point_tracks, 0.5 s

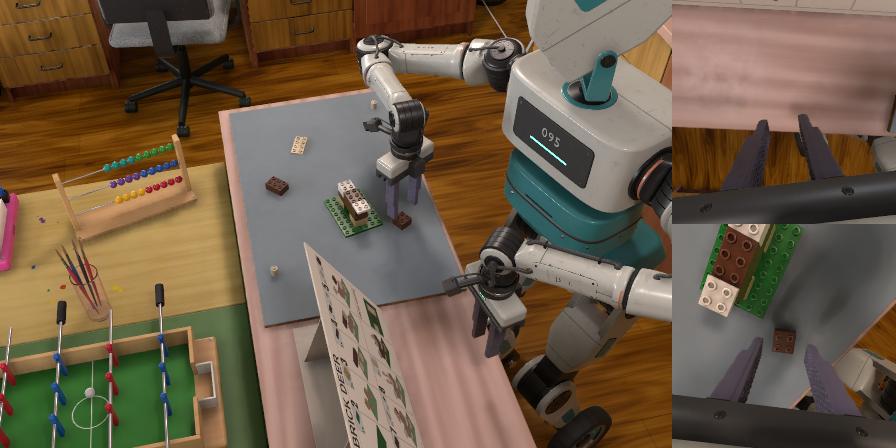R 151 -42 1700, 3 68 73, 74 -50 44, 53. L 279 219 1401, 3 68 73, -38 -67 64, 37. Base. Camera 2112, -3 -68 -73
0: (403.9, 165.6, 1.612)
1: (390.2, 212.6, 1.684)
2: (413.1, 196.6, 1.716)
10: (491.9, 301.3, 1.313)
11: (476.6, 328.4, 1.419)
12: (492.2, 351.8, 1.383)
base: (0.000, 0.000, 0.000)

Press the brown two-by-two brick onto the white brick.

0: (403.6, 170.2, 1.622)
1: (390.5, 216.8, 1.694)
2: (413.0, 200.7, 1.726)
10: (492.0, 301.4, 1.313)
11: (476.6, 328.5, 1.419)
12: (492.2, 351.9, 1.383)
